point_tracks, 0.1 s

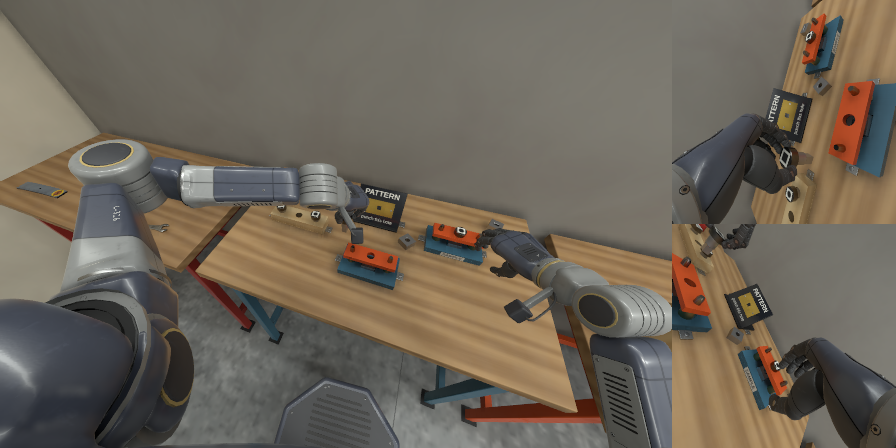R 363 81 538, 15 29 94, -32 -89 33, 42, tips 15 18 124, 21 75 126, 4 76 125, -12 76 122, -27 78 109. L 29 -19 611, -20 39 90, -82 43 -38, 26, tips 15 -26 124, 22 -67 125, 5 -68 125, -12 -62 122, -28 -63 109. Base. Camera 616, 0 -66 -75
0: (518.5, 247.3, 0.424)
1: (494.4, 269.4, 0.528)
2: (480.5, 244.9, 0.548)
3: (0.015, 0.018, 0.124)
4: (0.021, 0.075, 0.126)
5: (0.004, 0.076, 0.125)
6: (-0.012, 0.076, 0.122)
7: (-0.027, 0.078, 0.109)
10: (358.8, 193.5, 0.504)
11: (338.6, 219.6, 0.603)
12: (352.4, 212.4, 0.620)
13: (0.015, -0.026, 0.124)
14: (0.022, -0.067, 0.125)
15: (0.005, -0.068, 0.125)
16: (-0.012, -0.062, 0.122)
17: (-0.028, -0.063, 0.109)
base: (0.000, 0.000, 0.000)

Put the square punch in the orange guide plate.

0: (518.7, 247.4, 0.424)
1: (494.6, 269.4, 0.527)
2: (480.6, 244.9, 0.548)
4: (0.022, 0.076, 0.126)
7: (-0.027, 0.077, 0.109)
10: (383.1, 206.2, 0.481)
11: (359.7, 230.5, 0.581)
12: (368.6, 224.8, 0.594)
13: (0.017, -0.048, 0.117)
14: (0.021, -0.052, 0.121)
15: (0.005, -0.060, 0.123)
17: (-0.027, -0.064, 0.109)
